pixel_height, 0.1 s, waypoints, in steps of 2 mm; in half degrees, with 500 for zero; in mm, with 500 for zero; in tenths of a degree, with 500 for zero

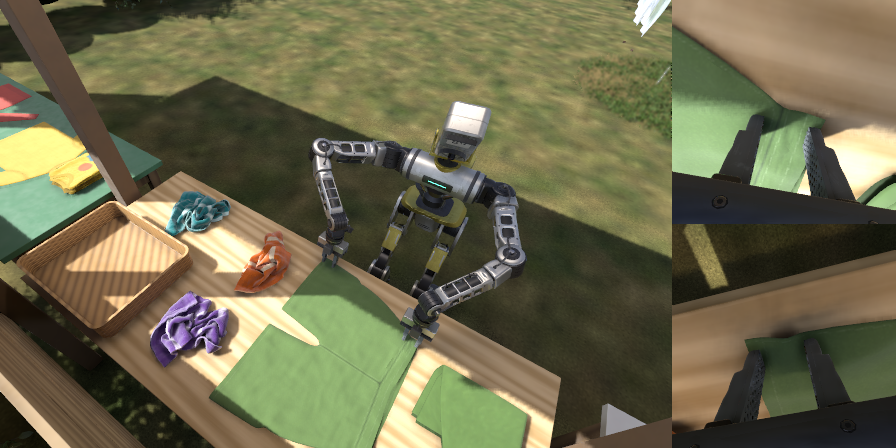R 35 1121 776, -11 98 -15, 84 1 -54, 36. L 320 1120 460, -9 98 -15, 85 0 -53, 36. Base. Camera 1936, 4 75 66, 100 -6 0

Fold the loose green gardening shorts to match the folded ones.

R328261406500500499493 L409339405501499500493 B500500500
